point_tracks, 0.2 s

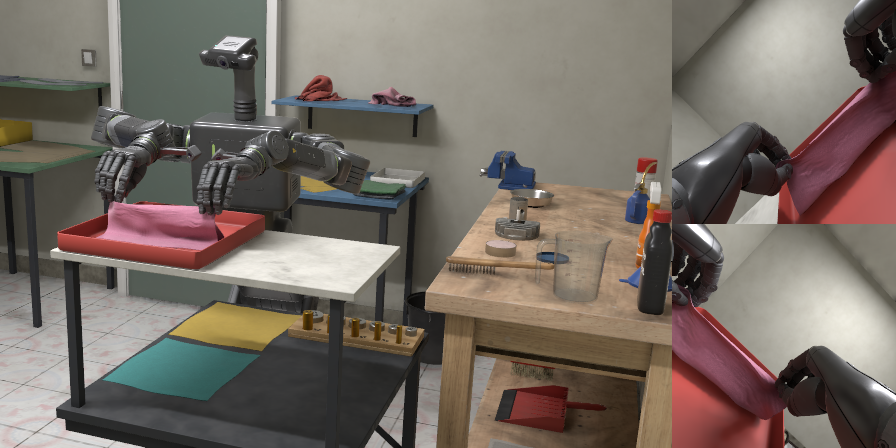R -434 -50 1629, -23 90 -37, -6 -39 -92, 0, tips 16 52 119, 22 57 125, 4 55 124, -12 52 121, -27 54 110. L -245 -27 1567, -23 90 -37, 40 44 81, 0, tips 16 -44 122, 19 -58 125, 4 -54 124, -13 -51 122, -28 -54 109. Base. Camera 767, 3 -97 -25
0: (136.9, 145.8, 1.673)
1: (119.5, 199.9, 1.638)
2: (116.4, 195.6, 1.619)
3: (0.016, 0.052, 0.119)
4: (0.022, 0.057, 0.125)
5: (0.004, 0.055, 0.124)
6: (-0.012, 0.052, 0.121)
7: (-0.027, 0.054, 0.110)
10: (225.0, 155.0, 1.612)
11: (210.3, 211.5, 1.575)
12: (204.9, 206.9, 1.559)
13: (0.016, -0.044, 0.122)
14: (0.019, -0.058, 0.125)
15: (0.004, -0.054, 0.124)
16: (-0.013, -0.051, 0.122)
17: (-0.028, -0.054, 0.109)
base: (0.000, 0.000, 0.000)

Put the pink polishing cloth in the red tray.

0: (138.7, 148.5, 1.680)
1: (123.1, 203.7, 1.651)
2: (119.9, 200.1, 1.633)
3: (0.018, 0.064, 0.113)
4: (0.020, 0.043, 0.119)
5: (0.005, 0.050, 0.122)
6: (-0.012, 0.053, 0.121)
10: (226.4, 157.9, 1.619)
11: (213.3, 215.5, 1.589)
12: (207.8, 211.5, 1.572)
13: (0.018, -0.064, 0.112)
14: (0.020, -0.042, 0.119)
15: (0.004, -0.050, 0.122)
16: (-0.013, -0.052, 0.121)
